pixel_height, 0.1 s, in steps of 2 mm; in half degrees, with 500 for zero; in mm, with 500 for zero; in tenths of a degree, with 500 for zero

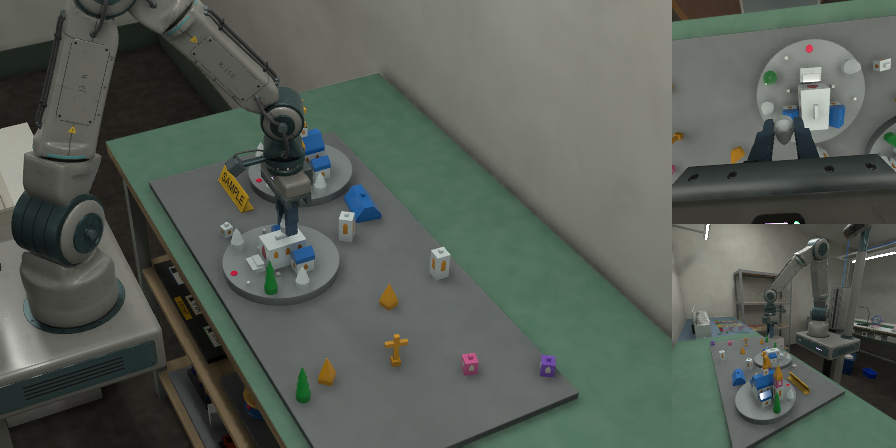R -87 1076 1408, 1 100 0, -44 0 90, 24. Base. Camera 2052, 0 61 79, 100 0 0

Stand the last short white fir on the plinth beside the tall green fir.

R260236478500500500477 B500500500
